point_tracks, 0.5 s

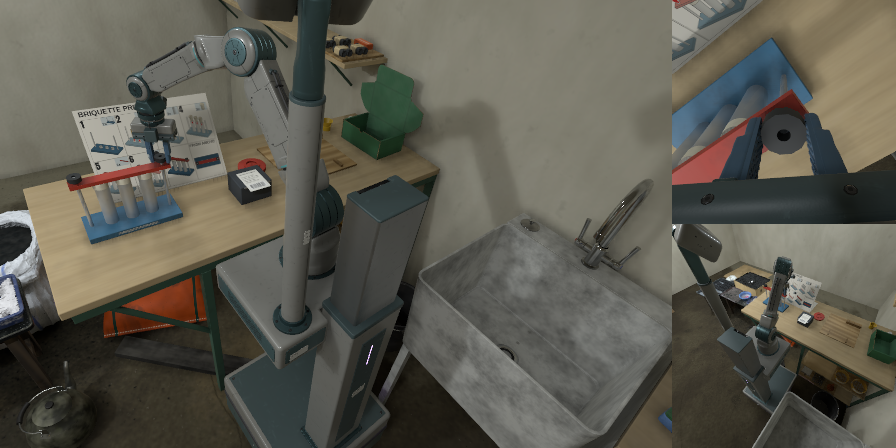R -530 -199 1173, -11 75 65, 99 2 15, 34. Base. Camera 866, 11 -76 -65
0: (151.8, 120.3, 1.096)
1: (150.0, 156.6, 1.169)
2: (168.9, 157.4, 1.177)
base: (0.000, 0.000, 0.000)

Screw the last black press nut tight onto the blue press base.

0: (152.4, 121.0, 1.097)
1: (158.8, 153.5, 1.191)
2: (161.2, 161.8, 1.159)
